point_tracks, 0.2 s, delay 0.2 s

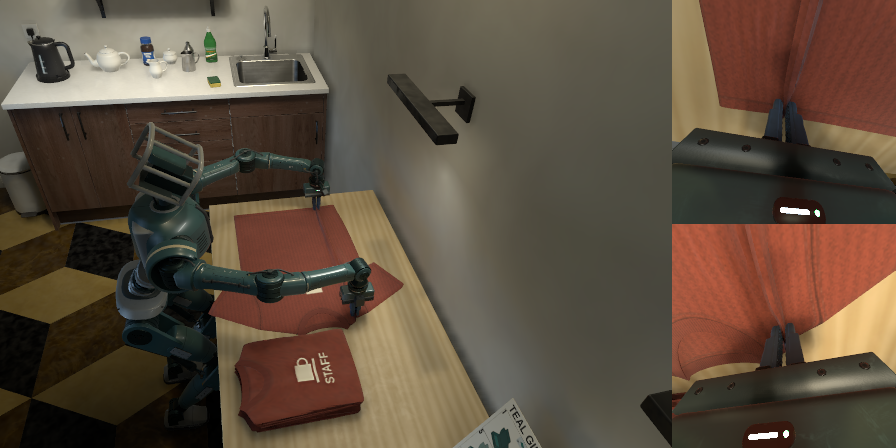R 66 310 1704, -5 78 63, 97 -11 21, 6. L -89 -76 2173, -5 78 62, -97 11 -21, 6. Base. Camera 1318, 5 -78 -62
0: (356.4, 287.2, 1.629)
1: (350.1, 311.4, 1.702)
2: (357.3, 310.3, 1.707)
10: (315.7, 183.8, 2.099)
11: (312.3, 206.3, 2.170)
12: (318.0, 205.8, 2.176)
base: (0.000, 0.000, 0.000)

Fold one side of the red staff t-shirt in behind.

0: (356.5, 286.5, 1.627)
1: (349.9, 310.8, 1.700)
2: (357.5, 309.7, 1.705)
10: (315.8, 183.7, 2.098)
11: (312.2, 206.2, 2.169)
12: (318.1, 205.6, 2.175)
